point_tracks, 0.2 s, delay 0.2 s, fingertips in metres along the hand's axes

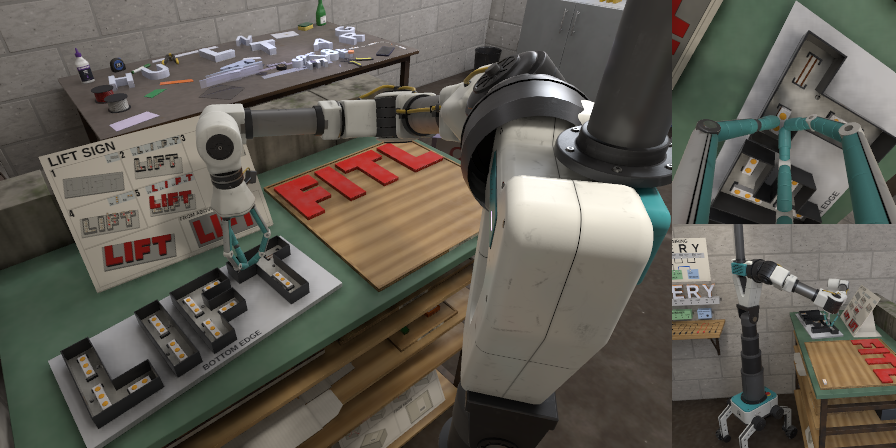R -191 86 968, 6 81 58, 66 40 -63, 4, tips 0 -13 198, 5 4 197, -5 4 197. Base. Camera 1549, -3 -80 -60
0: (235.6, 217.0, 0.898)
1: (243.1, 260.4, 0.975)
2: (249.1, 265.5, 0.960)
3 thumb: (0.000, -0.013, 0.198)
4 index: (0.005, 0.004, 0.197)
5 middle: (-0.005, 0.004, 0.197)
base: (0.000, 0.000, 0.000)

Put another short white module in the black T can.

0: (234.6, 218.6, 0.898)
1: (242.6, 262.3, 0.974)
2: (247.7, 266.6, 0.961)
3 thumb: (0.000, -0.008, 0.197)
4 index: (0.001, 0.000, 0.195)
5 middle: (0.000, 0.000, 0.195)
